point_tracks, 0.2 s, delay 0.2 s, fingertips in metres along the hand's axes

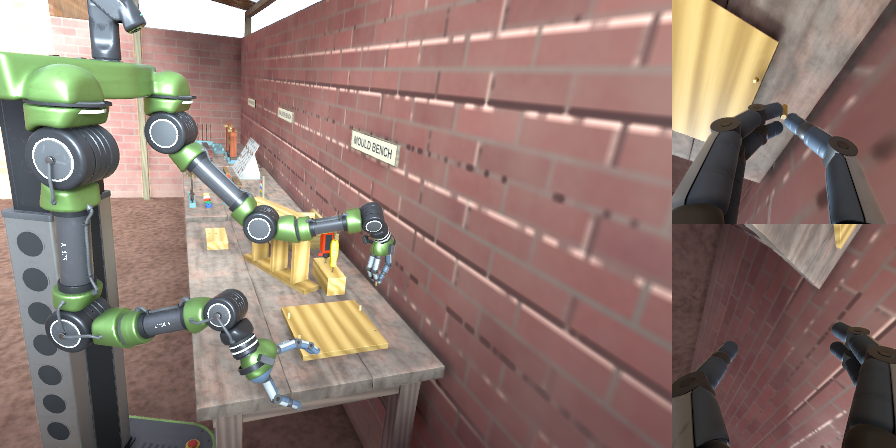R -73 342 958, 79 45 42, 27 -86 43, 104, tips 0 -61 145, 12 60 147, -12 60 147. L 144 181 1435, -9 94 32, 73 -16 66, 1, tips 0 9 145, 12 -10 147, -12 -8 147. Base. Camera 745, 8 -95 -31
0: (256.2, 357.9, 0.908)
1: (293.8, 403.9, 0.931)
2: (310.5, 347.9, 0.984)
3 thumb: (0.000, -0.061, 0.145)
4 index: (0.012, 0.060, 0.147)
5 middle: (-0.012, 0.060, 0.147)
10: (382.2, 243.6, 1.397)
11: (379.8, 275.9, 1.442)
12: (375.6, 277.4, 1.428)
13 thumb: (0.000, 0.009, 0.145)
14 index: (0.012, -0.010, 0.147)
15 middle: (-0.012, -0.008, 0.147)
base: (0.000, 0.000, 0.000)

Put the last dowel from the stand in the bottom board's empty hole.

0: (256.2, 358.0, 0.907)
1: (293.8, 404.0, 0.931)
2: (310.5, 347.8, 0.984)
3 thumb: (0.000, -0.061, 0.146)
10: (382.6, 246.1, 1.387)
11: (380.3, 278.6, 1.431)
12: (376.2, 280.1, 1.418)
14 index: (0.012, -0.008, 0.146)
